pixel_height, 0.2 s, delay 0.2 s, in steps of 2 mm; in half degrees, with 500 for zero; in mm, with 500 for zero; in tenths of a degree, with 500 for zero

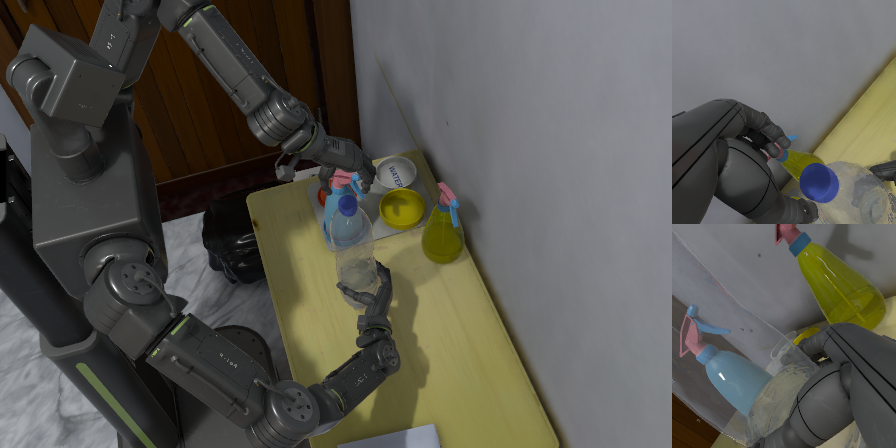R -59 1276 788, -61 6 79, 79 4 61, 74, tips 12 -7 104, 17 81 106, 3 80 106, -11 80 103, -23 89 85. L -63 990 788, 1 100 -1, -100 1 -5, 50, tips 13 -8 105, 17 -70 105, 3 -70 105, -10 -71 102, -23 -72 92. Base. Camera 2083, -7 81 58, 100 8 0

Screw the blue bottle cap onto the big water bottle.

R358275399500500500485t500515501i500485502m501490499r500493501l500500500 L346187547500500500501t500500500i500499500m500500500r500500500l500500500 B500500500
